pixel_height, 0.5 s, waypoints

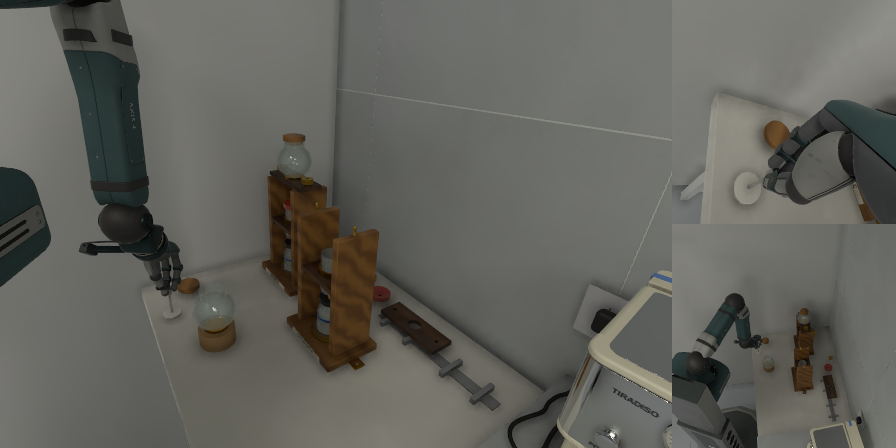R -349 467 670, 0 100 0, 4 0 100, 4, tips 15 35 124, 21 55 126, 4 53 125. Base. Camera 540, 2 41 91, 100 -4 0

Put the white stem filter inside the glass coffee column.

R166278094500500500496t500508498i500493498m500496498 B500500500
